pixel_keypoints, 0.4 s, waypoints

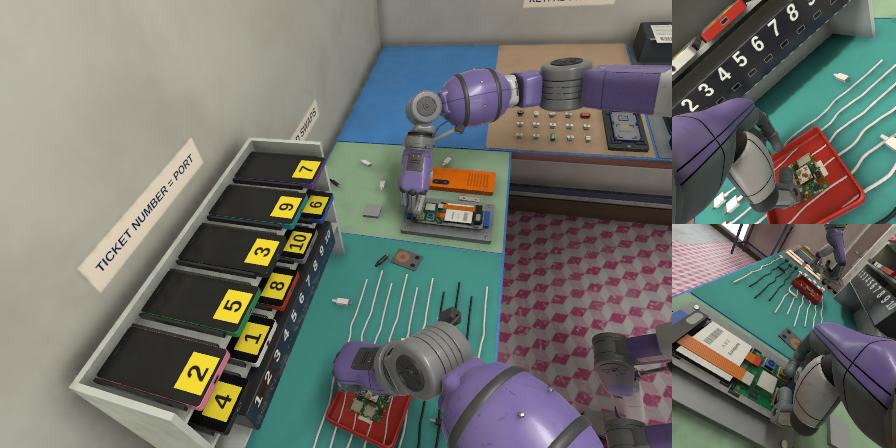R 190 -31 961, 12 73 67, -32 67 -67, 6, tips 17 32 104, 18 63 107, 6 43 73, -10 40 66. L 53 251 669, 15 68 71, 88 24 -41, 12, tips 18 -28 107, 18 -66 108, 6 -44 74, -10 -40 66. Base. Camera 719, -15 -68 -71

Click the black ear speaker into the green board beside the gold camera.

R583417506584474508581488503t501493505i499504501m500500500r500500500 L523681501542742499521729502t500500500m500500500r500500500 B500500500
